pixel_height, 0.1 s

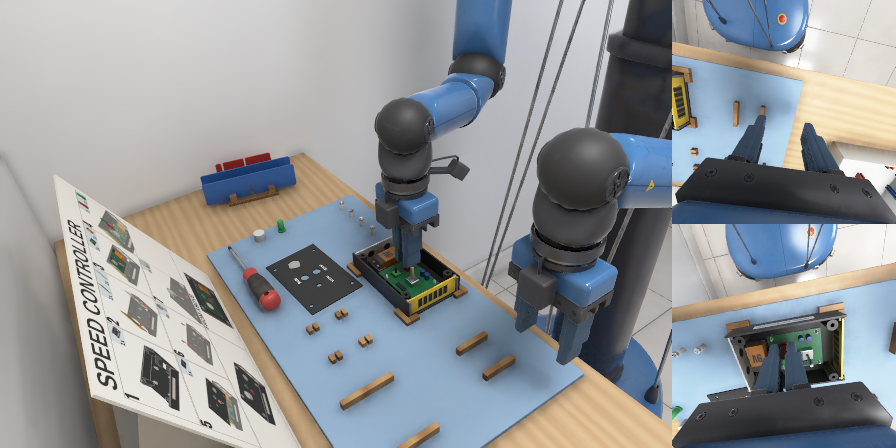R 62 517 632, 0 100 0, 52 0 -86, 10. L 201 472 410, 0 100 0, 52 0 -85, 50. Camera 566, -6 57 82, 99 10 0

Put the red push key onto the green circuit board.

R406255049500500500518 L546334095
